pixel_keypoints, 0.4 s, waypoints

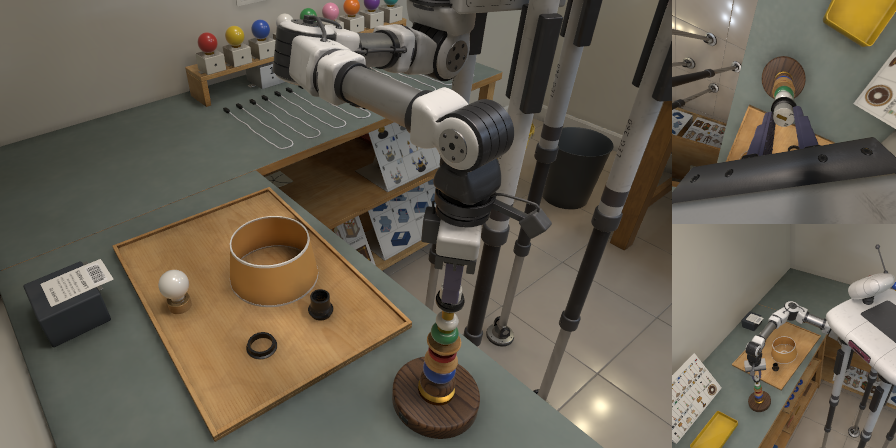R 155 82 702, 3 79 61, -26 59 -76, 27. Base. Camera 762, -3 -79 -61

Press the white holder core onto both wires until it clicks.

R623490508615582502612610513 B500500500
